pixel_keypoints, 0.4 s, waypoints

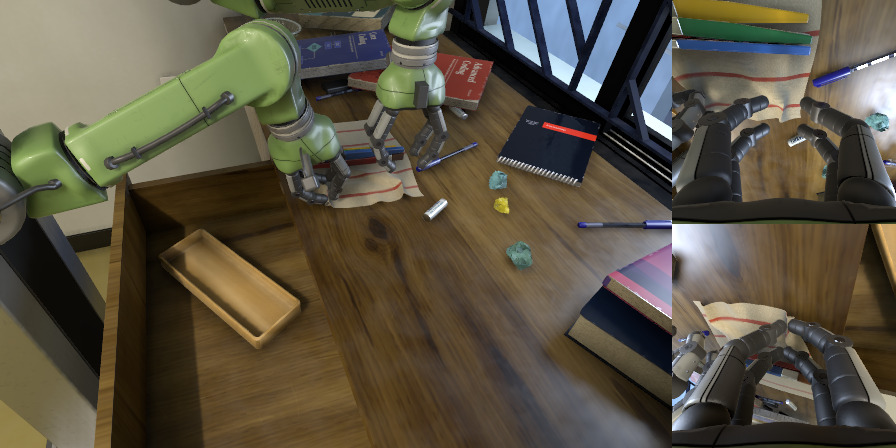R -14 -61 684, 27 44 85, -94 33 12, 0, tips 18 -4 148, 18 12 148, -18 5 149, -18 -7 148. L 105 -107 686, 1 76 65, 98 -14 15, 34, tips 18 25 147, 18 -25 146, -18 -25 147, -18 25 147. Base. Camera 1256, 0 -72 -69

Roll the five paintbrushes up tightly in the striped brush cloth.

R464370500495438501485443500t500507497i500489496m500489495r500511496 L577308487588420473557427473t500499499i500500500m500500500r500500500 B500500500
